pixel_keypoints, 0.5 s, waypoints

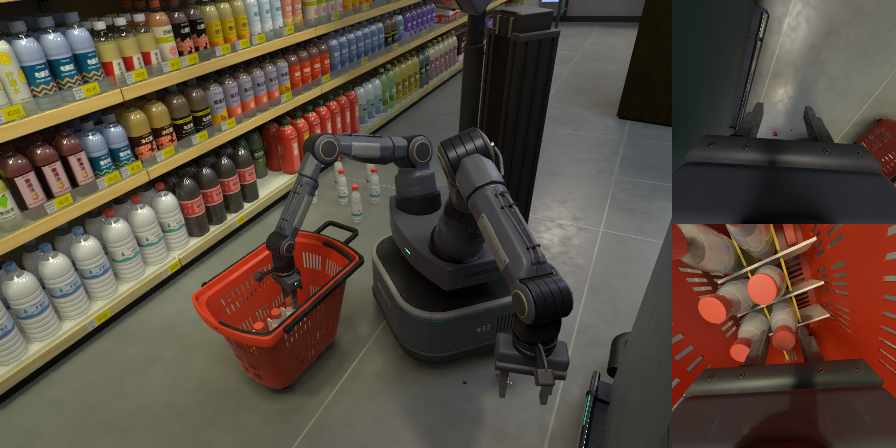R -148 250 1474, 8 85 52, -61 -38 70, 42. L 338 306 826, 8 85 52, -96 -7 27, 58. Base. Camera 1198, -8 -85 -52

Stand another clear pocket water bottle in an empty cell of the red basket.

R447529478458584474447566484 B500500500
